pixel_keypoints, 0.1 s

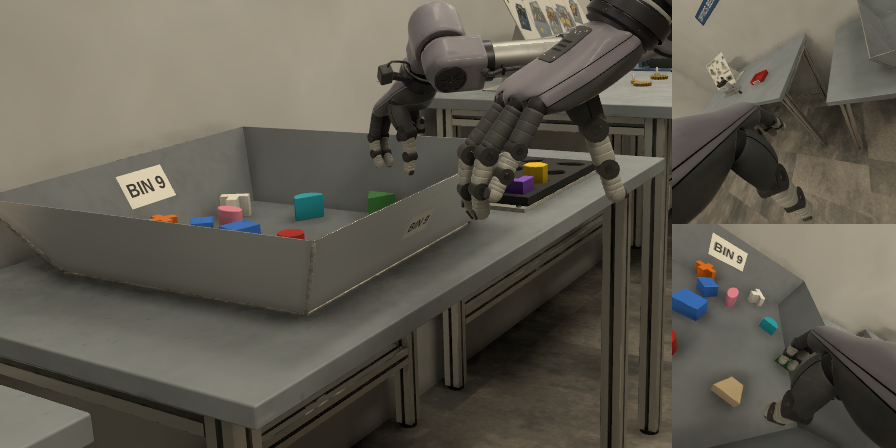R 91 -95 1509, 6 96 26, -46 -20 87, 59, tips 15 10 125, 24 83 125, 5 83 126, -11 40 66, -27 38 59. L 169 -25 798, 6 96 26, 99 -8 7, 96, tips 15 12 123, 26 -105 124, 5 -106 125, -16 -106 122, -40 -102 103. Base. Camera 1149, -6 -96 -26

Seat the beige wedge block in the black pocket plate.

R536317487551442487529429489t500501500i500500500m500500500r500500500l500501500 L705229500775444500636460500 B500500500
